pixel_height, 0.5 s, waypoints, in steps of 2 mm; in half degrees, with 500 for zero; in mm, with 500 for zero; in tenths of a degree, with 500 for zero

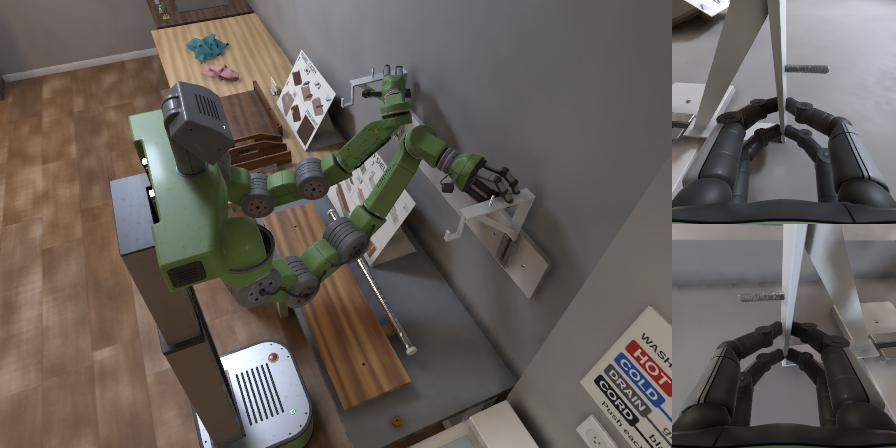R 403 749 776, 78 13 -61, -10 99 9, 0, tips 18 -6 145, 18 8 146, -18 8 146, -18 -6 145. L 174 749 1313, 4 10 99, 0 -100 10, 0, tips 18 6 145, 18 -8 145, -18 -8 145, -18 6 145. Base. Camera 2144, 0 74 68, 100 0 0

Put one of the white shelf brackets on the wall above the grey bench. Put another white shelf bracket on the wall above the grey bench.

R511196695499500499500t500526484i500457465m500457465r500537473 L393075695501501501500t500475485i500541469m500541467r500464476 B500500500
